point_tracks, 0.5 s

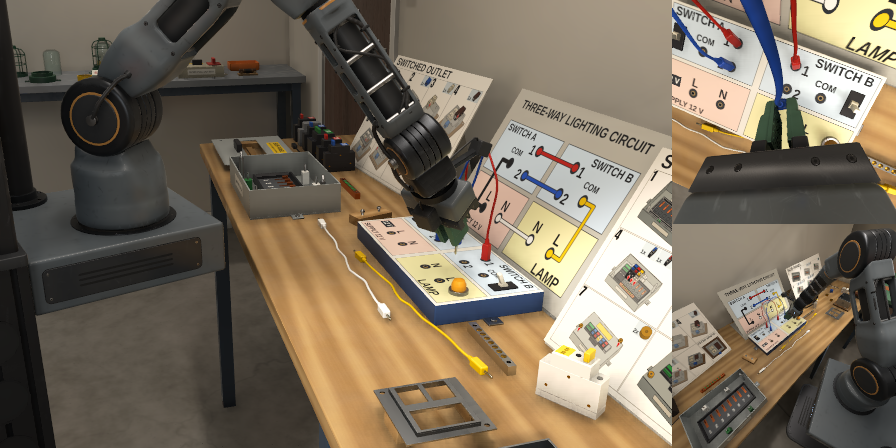R 182 11 1110, 37 63 68, 73 26 -64, 11. Base. Camera 492, 1 -94 -35
0: (430.2, 178.2, 1.028)
1: (443.8, 227.3, 1.120)
2: (460.1, 232.5, 1.100)
base: (0.000, 0.000, 0.000)

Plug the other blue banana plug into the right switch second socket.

0: (435.8, 189.0, 1.041)
1: (455.3, 232.5, 1.132)
2: (465.9, 236.0, 1.119)
